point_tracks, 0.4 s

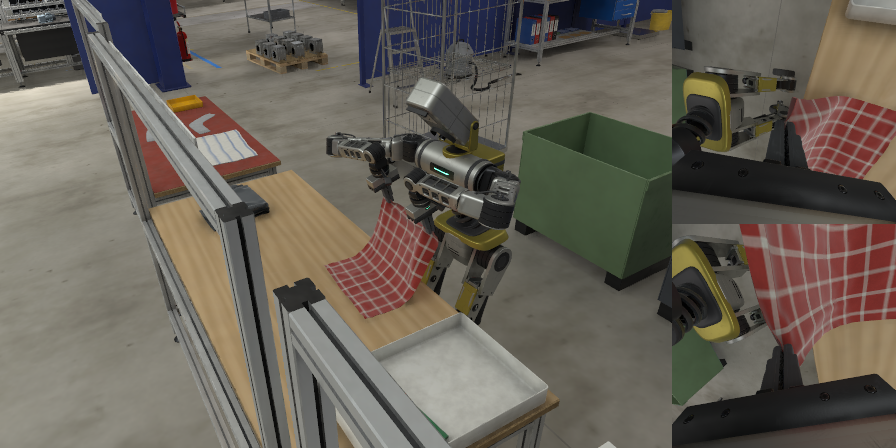R 199 -94 1962, 31 74 60, -83 51 -20, 3. L 314 18 1762, 32 74 59, -83 52 -21, 2. Base. Camera 1977, -6 -86 -51
0: (380.1, 172.1, 1.890)
1: (391.0, 196.3, 1.964)
2: (386.0, 199.3, 1.960)
10: (421.2, 200.7, 1.691)
11: (426.4, 230.0, 1.759)
12: (431.7, 226.5, 1.764)
base: (0.000, 0.000, 0.000)

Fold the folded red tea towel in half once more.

0: (380.8, 170.1, 1.886)
1: (392.5, 193.5, 1.962)
2: (387.3, 197.0, 1.957)
10: (423.5, 197.7, 1.689)
11: (429.1, 226.8, 1.759)
12: (434.8, 222.8, 1.763)
